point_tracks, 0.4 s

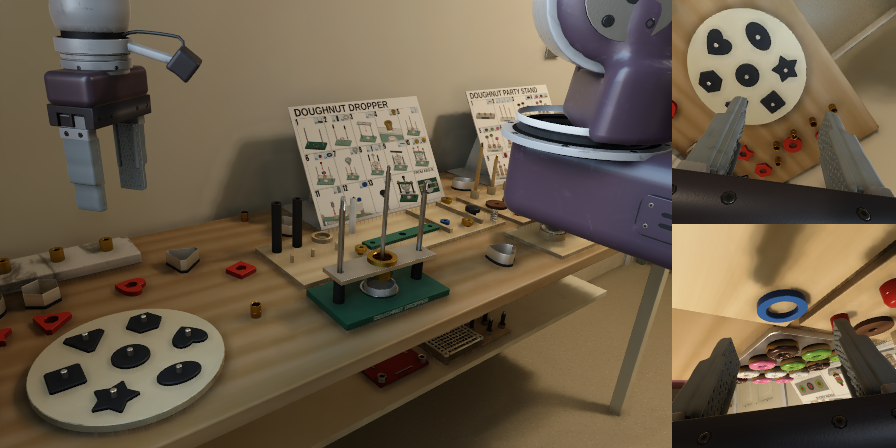R 634 -70 1284, 13 48 87, -97 -12 21, 79. L -237 -39 549, -4 92 38, -23 36 -90, 61. Base. Camera 480, 3 -92 -38
0: (605.6, 167.4, 1.179)
1: (611.3, 197.2, 1.273)
2: (568.4, 192.7, 1.294)
10: (97.3, 69.9, 0.503)
11: (87.0, 198.8, 0.513)
12: (134.5, 176.0, 0.586)
base: (0.000, 0.000, 0.000)

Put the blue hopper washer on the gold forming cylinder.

0: (604.3, 169.4, 1.184)
1: (610.2, 198.8, 1.279)
2: (567.5, 194.4, 1.299)
10: (97.3, 69.9, 0.503)
11: (87.2, 198.9, 0.513)
12: (134.6, 176.0, 0.586)
